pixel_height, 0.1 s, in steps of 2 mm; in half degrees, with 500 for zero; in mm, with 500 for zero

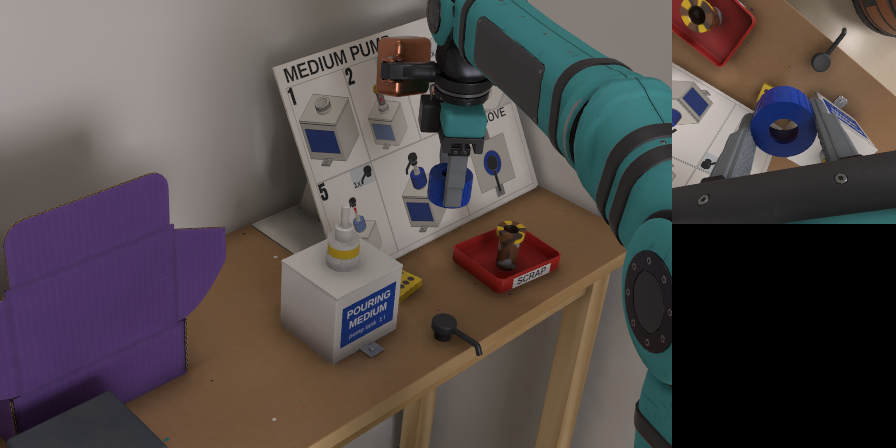R 172 653 1111, 0 100 0, 3 0 -100, 50. Camera 1639, 3 54 84, 100 -5 0

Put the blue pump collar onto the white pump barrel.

R427166508499431500490
